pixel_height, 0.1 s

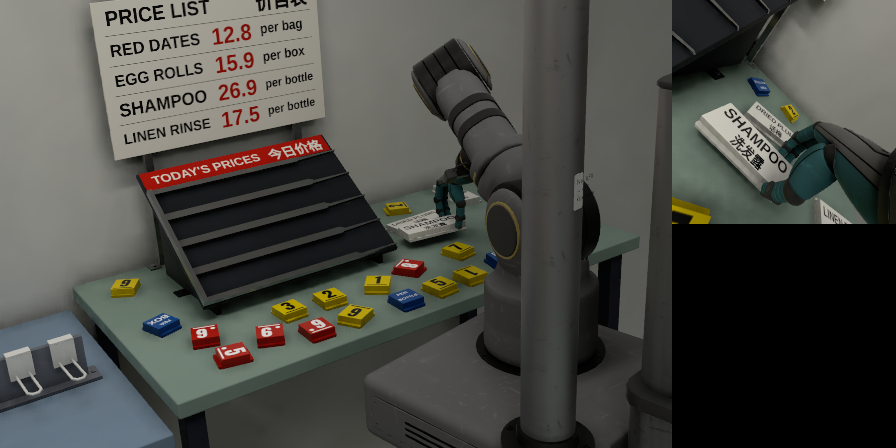R 176 540 1478, -3 100 5, -42 -5 91, 35, tips 13 14 105, 17 61 105, 3 62 105. Base. Camera 574, -2 34 94, 100 7 0

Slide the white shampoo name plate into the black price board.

R435194085521493516485t502521495i500486496m500492498
